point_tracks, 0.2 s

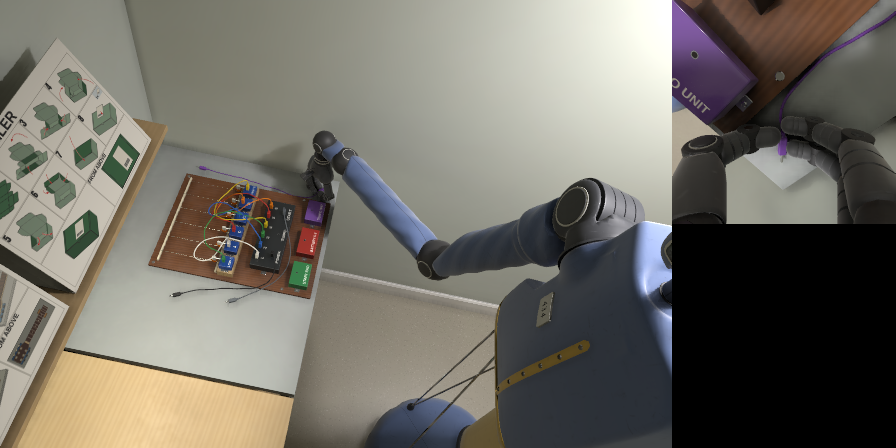R -64 -114 1935, -10 56 82, -57 -71 42, 2, tips 0 -15 158, 15 6 159, -15 14 160. Base. Camera 1557, 12 -54 -83
0: (320.0, 170.3, 1.837)
1: (319.1, 193.7, 1.931)
2: (315.7, 189.5, 1.940)
3: (0.000, -0.015, 0.158)
4: (0.015, 0.006, 0.159)
5: (-0.015, 0.014, 0.160)
base: (0.000, 0.000, 0.000)

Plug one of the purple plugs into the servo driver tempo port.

0: (320.0, 169.9, 1.834)
1: (319.0, 193.3, 1.928)
2: (315.9, 189.4, 1.937)
3: (0.000, -0.011, 0.156)
4: (0.015, 0.003, 0.158)
5: (-0.015, 0.010, 0.158)
